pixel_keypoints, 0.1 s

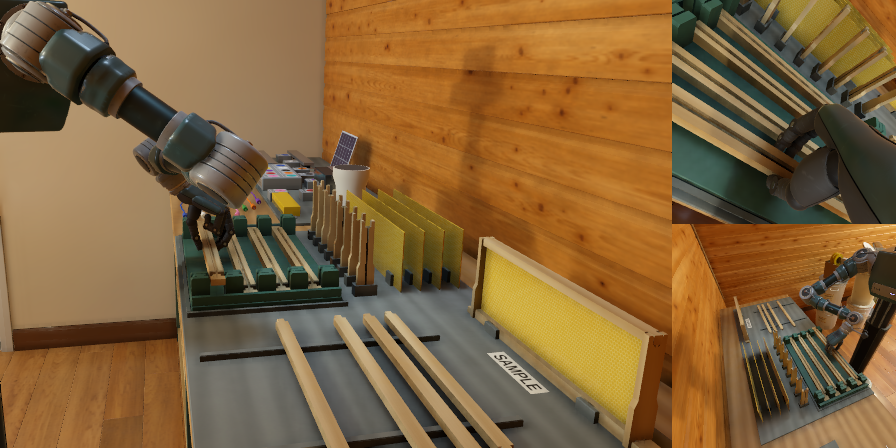R -269 42 1364, -5 97 24, 97 -1 26, 21, tips 15 27 124, 23 63 125, 6 63 125, -10 43 56, -22 42 51. Base. Camera 1323, 3 -97 -25

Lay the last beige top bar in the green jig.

R375459503368540505380540502t502520494i499489497m499490496r500500500l501499500
